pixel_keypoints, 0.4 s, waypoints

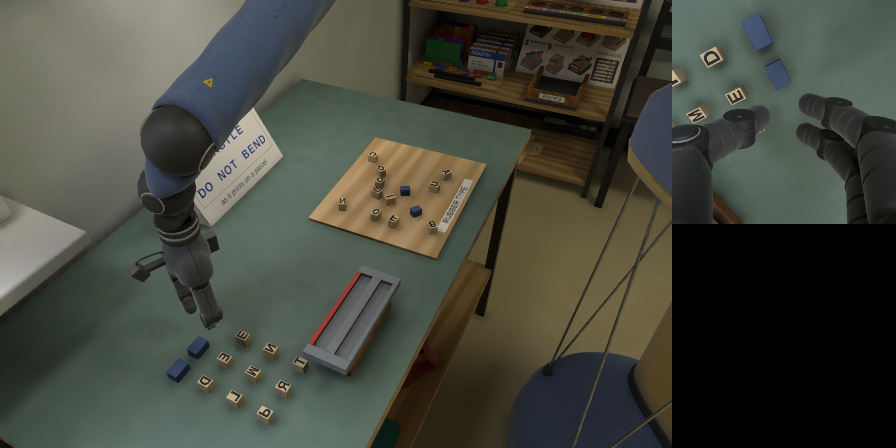R -225 144 922, 2 74 68, -53 -56 63, 24, tips 0 -24 176, 15 23 178, -15 23 178. Camera 797, -4 -75 -66

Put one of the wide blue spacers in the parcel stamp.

R351599532370679530358655528t500500501i500501500m500500500
